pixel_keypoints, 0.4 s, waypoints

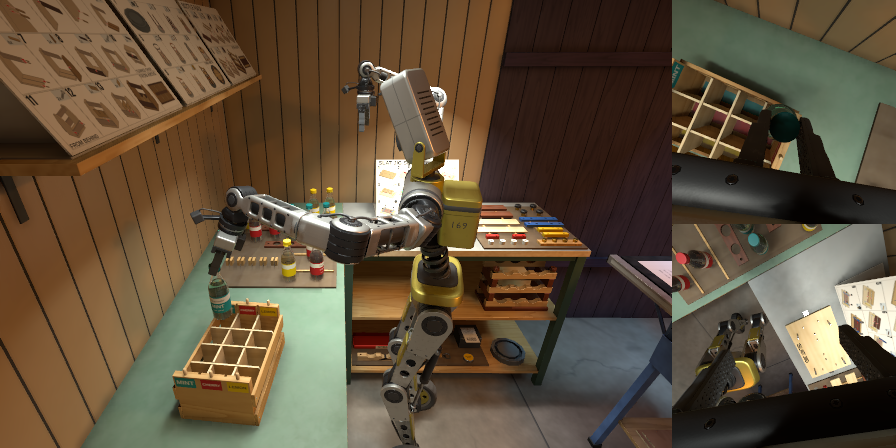R 113 -395 1483, 0 89 45, 23 -44 87, 110. L -316 111 963, -43 82 37, -10 -45 89, 28. Base. Camera 826, 0 -89 -45

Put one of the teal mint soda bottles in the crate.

R528305500 L397535528384583522381595532 B500500500
